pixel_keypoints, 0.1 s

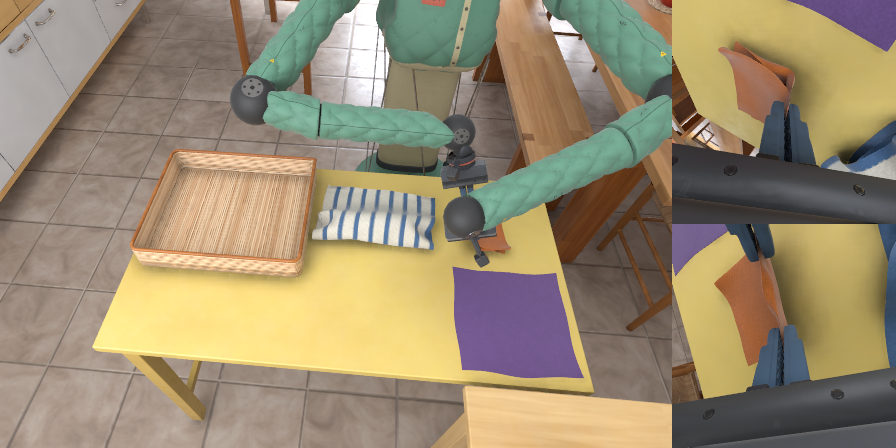R 355 -43 1150, 28 88 40, -92 13 36, 3. L 348 29 1094, 38 21 90, -92 13 36, 3. Base. Camera 943, 1 -60 -80

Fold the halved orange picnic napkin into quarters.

R612417513622479514617479511 L617505515617521515630519512
